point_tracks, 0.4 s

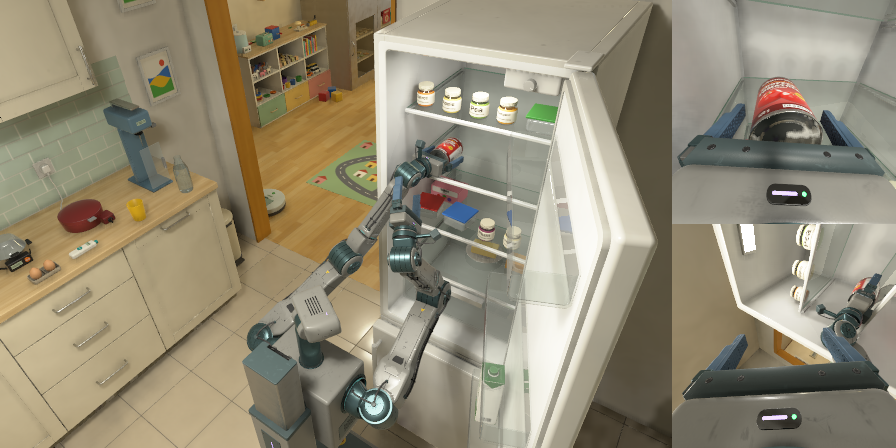R 206 -96 1400, 11 -92 37, 53 37 76, 110. L 383 -242 1710, 72 -40 56, 69 40 -60, 110. Camera 2264, -7 -80 -60
0: (404.5, 228.2, 1.355)
1: (397.2, 179.2, 1.350)
2: (416.3, 198.7, 1.449)
10: (423.4, 165.0, 1.642)
11: (460.6, 159.4, 1.671)
12: (429.8, 147.7, 1.749)

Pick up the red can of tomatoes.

0: (404.5, 228.2, 1.355)
1: (397.1, 179.2, 1.350)
2: (416.3, 198.7, 1.449)
10: (423.4, 164.8, 1.642)
11: (451.3, 155.7, 1.693)
12: (438.5, 150.9, 1.726)
